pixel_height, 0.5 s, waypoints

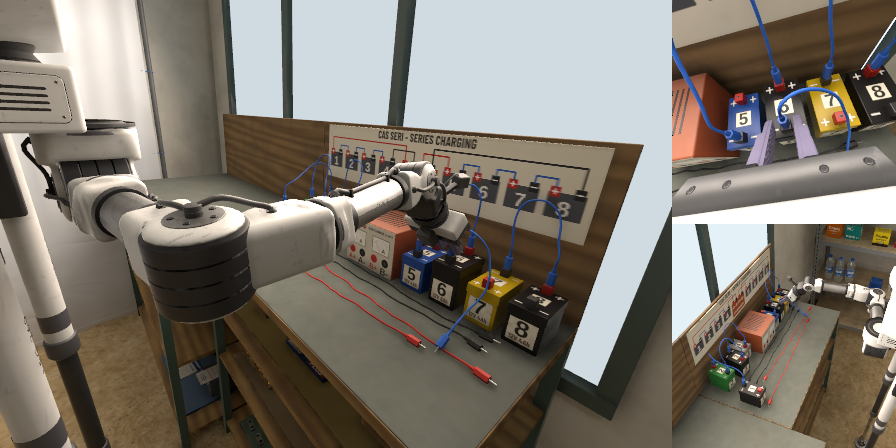R 257 262 620, 55 70 45, 63 0 -77, 25. Base. Camera 410, 1 33 94, 100 -4 0

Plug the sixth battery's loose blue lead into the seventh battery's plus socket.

R437237199478491525500 B500500500
